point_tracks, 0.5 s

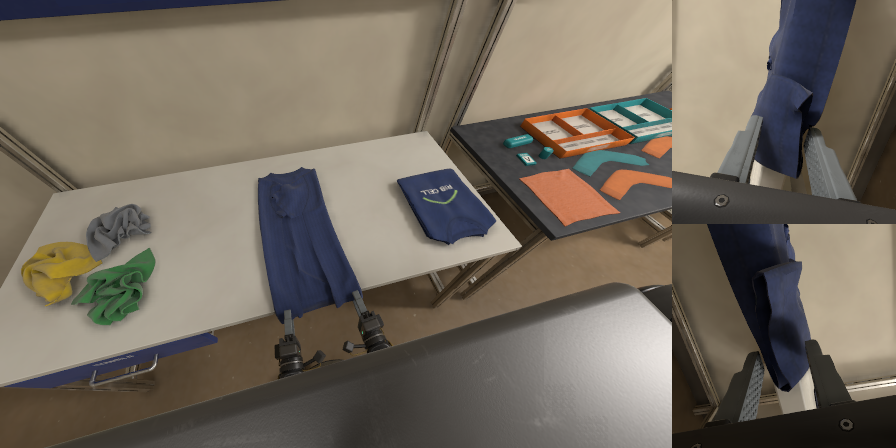R 66 243 800, -34 -74 58, -1 -61 -79, 38. L -149 294 767, -18 -78 60, 1 61 79, 39. Base. Head -14 54. Camera 1603, 0 -58 -81
0: (370.5, 333.1, 0.730)
1: (354.5, 299.8, 0.823)
2: (355.4, 293.2, 0.776)
10: (290.6, 357.9, 0.695)
11: (289.4, 318.5, 0.790)
12: (286.4, 312.8, 0.744)
base: (0.000, 0.000, 0.000)
head: (-0.249, 0.948)

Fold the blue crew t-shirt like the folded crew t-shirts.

0: (370.5, 333.1, 0.727)
1: (354.6, 298.6, 0.812)
2: (355.2, 294.3, 0.781)
10: (290.5, 358.5, 0.690)
11: (288.9, 317.9, 0.778)
12: (286.9, 314.1, 0.747)
